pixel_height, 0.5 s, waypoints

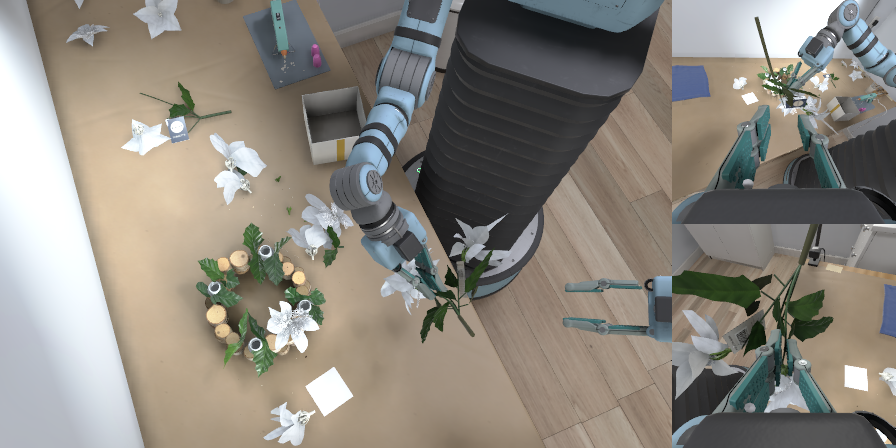R 143 939 282, 53 73 -43, -71 10 -70, 5. L 335 821 218, -82 53 19, 4 -28 96, 36. Camera 1230, -1 92 39, 100 1 0

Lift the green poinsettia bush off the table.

R453284295485474505499 L583299421495505510500
